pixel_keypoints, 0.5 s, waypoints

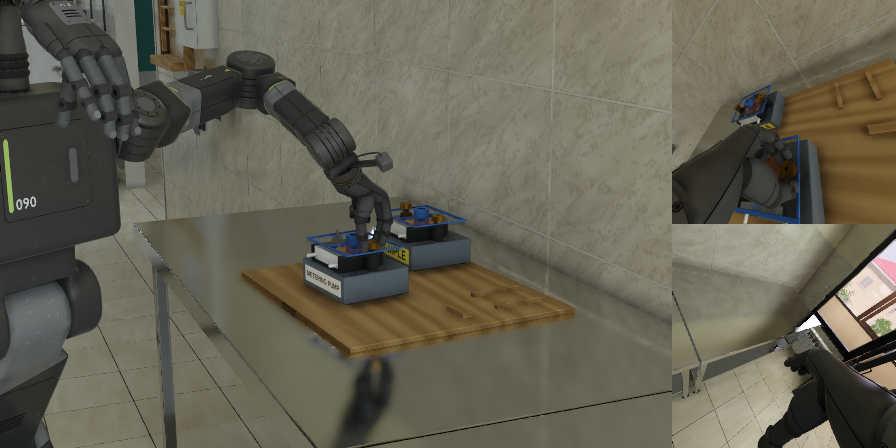R -270 -114 1198, 2 97 24, 77 14 -63, 96, tips 15 -12 123, 21 106 124, 4 106 125, -13 107 122, -28 104 102. L 66 31 1971, 2 97 23, -58 20 -79, 30, tips 15 -24 125, 24 -69 125, 7 -69 125, -10 -40 66, -22 -39 60. Camera 616, -2 -97 -23

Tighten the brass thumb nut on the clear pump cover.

R253185500 L535428500529527503541521497t500493499i500505500m499505500r500500500l500500500
